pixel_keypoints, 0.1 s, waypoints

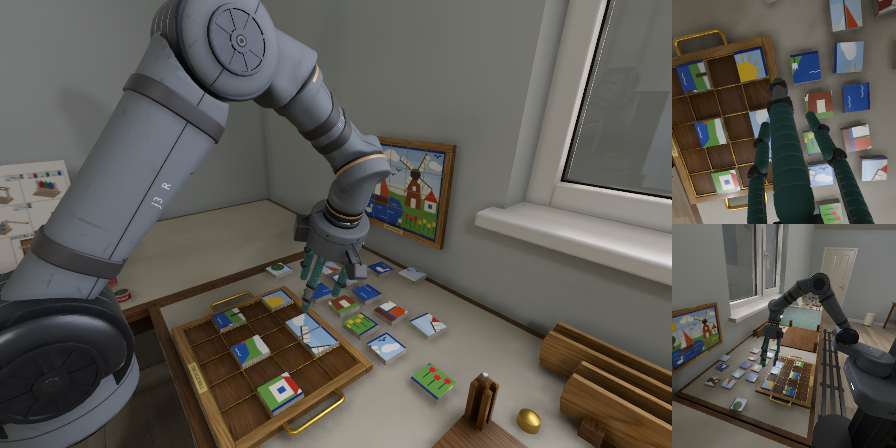R -41 134 643, -25 74 62, 38 -52 77, 70. Base. Camera 431, -1 -93 -37

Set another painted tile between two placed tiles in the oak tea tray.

R522529527500616515515574517 B500500500
